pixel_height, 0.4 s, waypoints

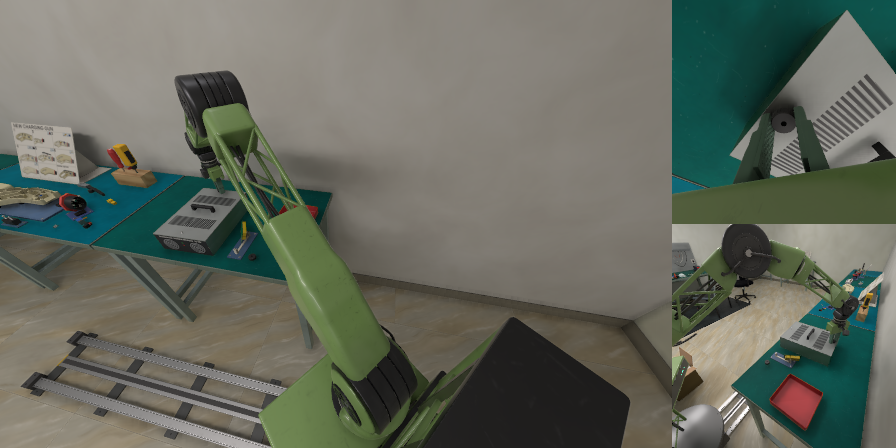R -540 602 887, -1 100 0, 68 1 -73, 26. Camera 693, 0 67 74, 100 0 0

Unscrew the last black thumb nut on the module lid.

R221191091500423500494
